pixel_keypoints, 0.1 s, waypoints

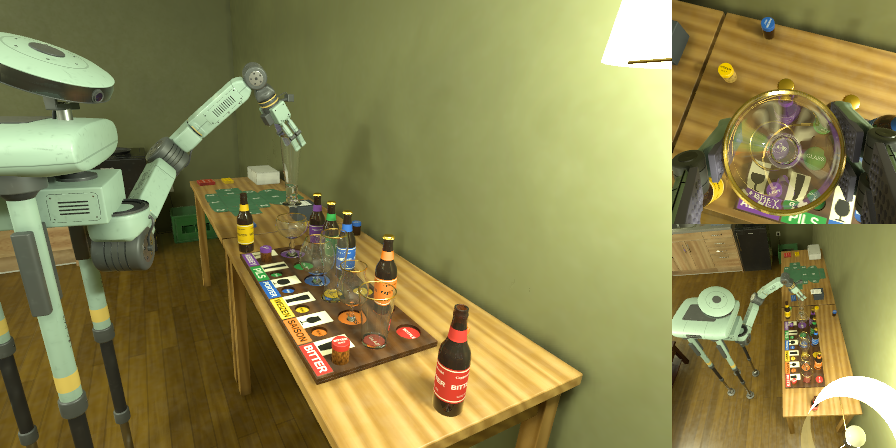R -149 -277 1311, 39 68 62, 66 26 -71, 66. Base. Camera 602, 2 -95 -33

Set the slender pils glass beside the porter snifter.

R445338467455383466469387471 B500500500
